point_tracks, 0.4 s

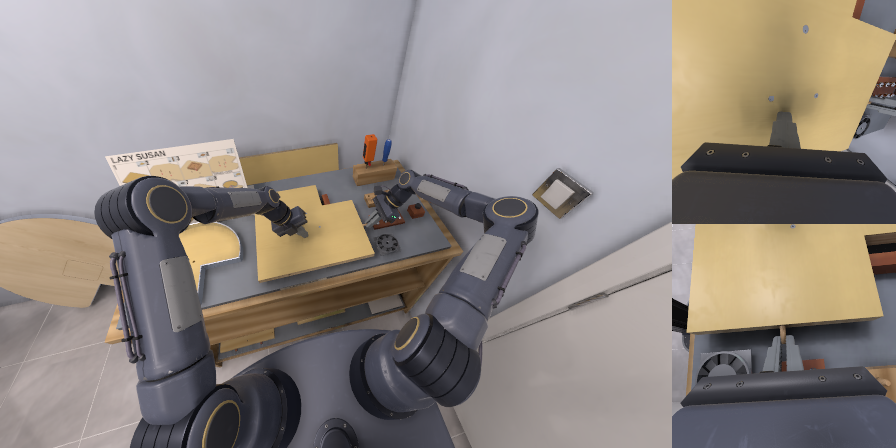R 129 -2 874, -56 62 55, -25 -76 60, 6. L -115 37 819, 42 47 78, 87 -45 -20, 0. Base. Head -14 52. Camera 740, 0 -62 -79
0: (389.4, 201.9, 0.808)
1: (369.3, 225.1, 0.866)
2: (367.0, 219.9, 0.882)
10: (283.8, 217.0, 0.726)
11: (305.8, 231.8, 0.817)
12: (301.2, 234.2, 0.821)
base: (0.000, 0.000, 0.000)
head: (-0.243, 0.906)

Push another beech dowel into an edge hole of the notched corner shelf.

0: (388.0, 202.1, 0.808)
1: (367.6, 224.6, 0.868)
2: (365.9, 220.7, 0.880)
10: (285.0, 220.4, 0.739)
11: (306.3, 234.6, 0.830)
12: (301.7, 237.0, 0.834)
